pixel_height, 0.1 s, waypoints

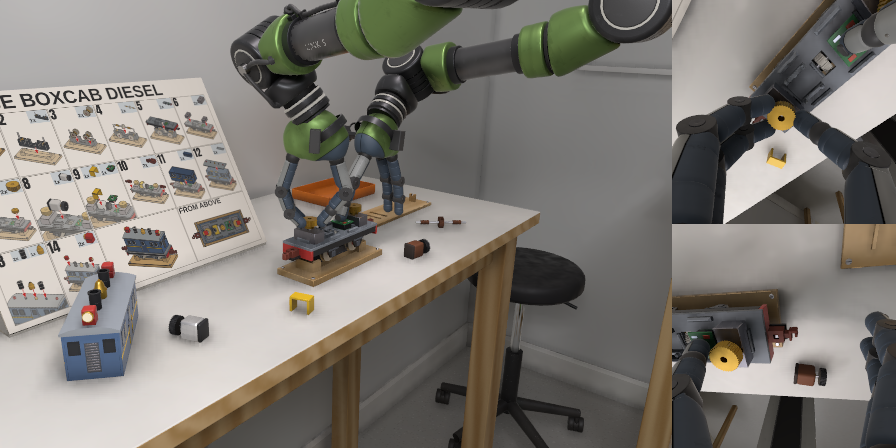R 60 283 942, -9 99 -11, 62 14 77, 126, tips 0 -74 146, 12 74 147, -12 74 147. L -31 261 822, -5 100 0, 100 5 -2, 14, tips 0 16 144, 12 -16 146, -12 -14 146. Base. Camera 351, 1 31 95, 100 -2 0

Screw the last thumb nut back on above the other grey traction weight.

R370211061503500497491t500513505i500500500m500500500 L309217089499622499486t500493498i500508497m500506498 B500500500
